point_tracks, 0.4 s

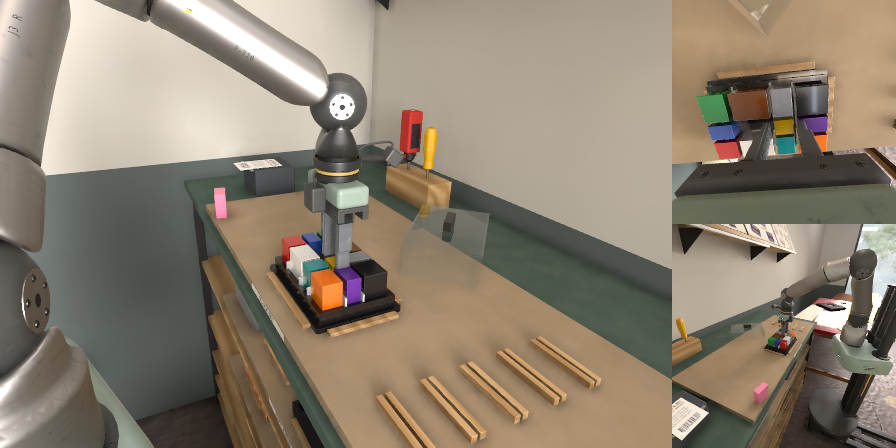R -1 44 681, -2 92 39, 42 36 -83, 37. Base. Camera 401, 1 -92 -39
0: (335.9, 176.6, 0.635)
1: (327.0, 244.7, 0.705)
2: (342.8, 260.1, 0.658)
base: (0.000, 0.000, 0.000)

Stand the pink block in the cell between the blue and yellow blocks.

0: (334.9, 170.2, 0.633)
1: (325.4, 238.5, 0.705)
2: (342.6, 254.9, 0.654)
